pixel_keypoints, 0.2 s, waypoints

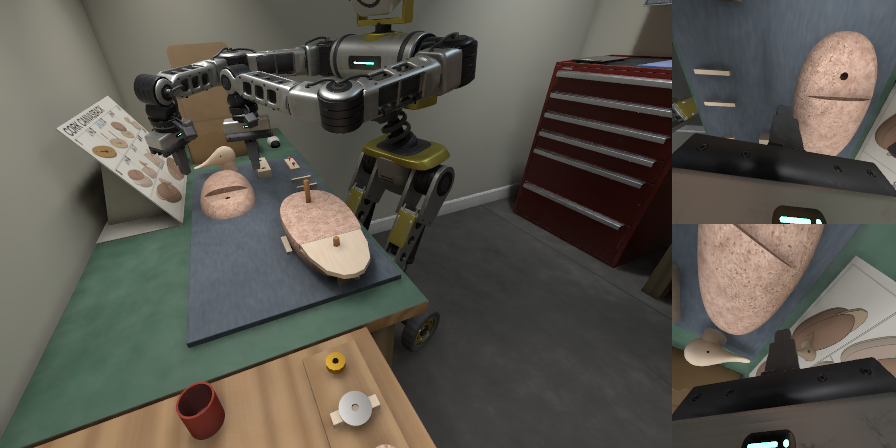R -405 -146 821, -3 71 71, -38 65 -66, 0. L -217 -162 829, 7 84 54, -98 16 -12, 0. Base. Camera 1197, -6 -84 -54

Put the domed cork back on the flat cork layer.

R331363500351420503346427503 L408340524413407520420406523
